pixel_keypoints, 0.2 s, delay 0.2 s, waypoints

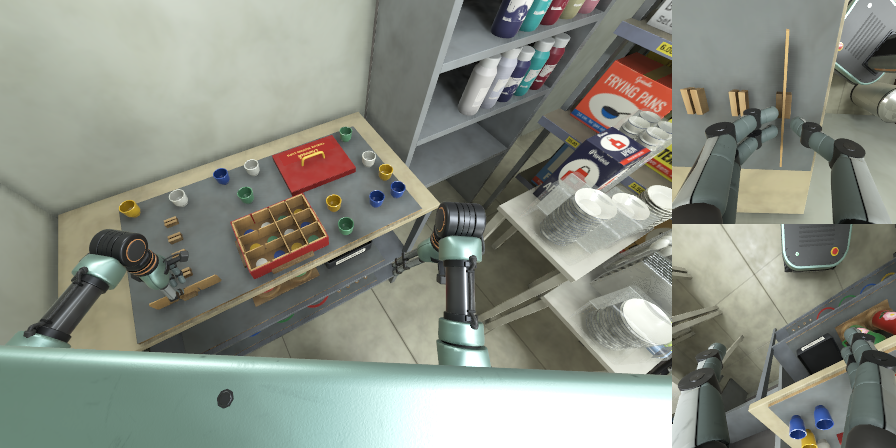R 230 117 711, 0 52 85, -100 -3 2, 126, tips 0 -75 146, 12 74 147, -12 74 147. L -431 170 748, 0 52 85, 47 75 -46, 13, tips 0 16 145, 12 -14 147, -12 -14 147. Base. Camera 1677, 0 -52 -85

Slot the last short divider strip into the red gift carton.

R602535499615567499559564499t500500500i500500500m500500500 L320569518346599518344588513t500499500i500500500m500500500 B500500500
